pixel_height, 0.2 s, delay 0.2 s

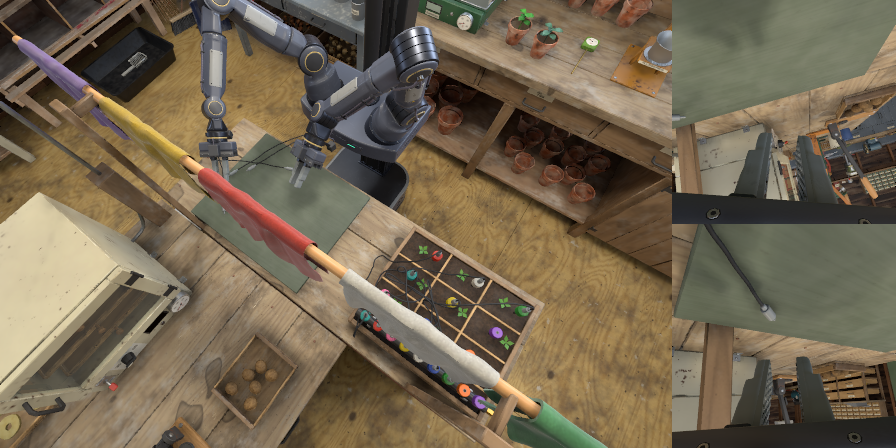R -436 911 546, -1 61 -79, 100 1 0, 20. L -173 865 498, -46 56 -68, 65 -31 -70, 19. Base. Camera 1018, -5 92 38, 100 5 0

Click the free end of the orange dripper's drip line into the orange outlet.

R227163114489565494500 L295182152 B500500500
